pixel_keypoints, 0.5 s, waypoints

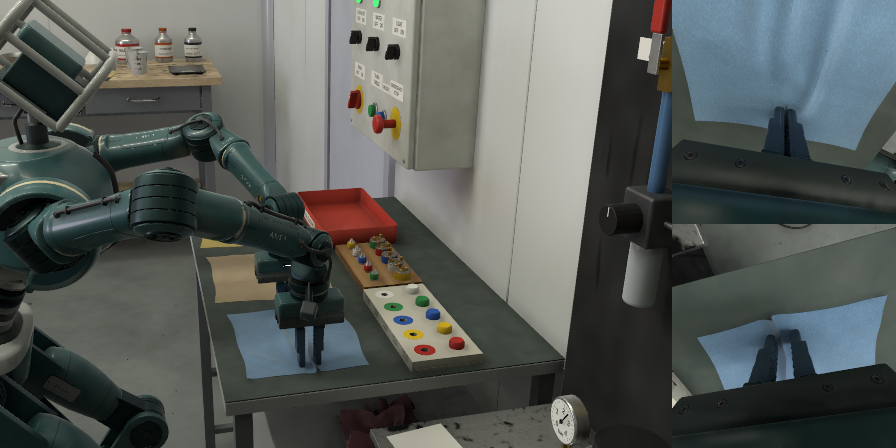R -46 232 1309, -1 94 34, -97 8 -24, 17. L -99 170 1480, -1 94 34, -97 7 -24, 3. Base. Camera 679, 1 -94 -34

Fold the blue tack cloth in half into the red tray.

R472607500481699499464702501 L448544501441629500455628501 B500500500
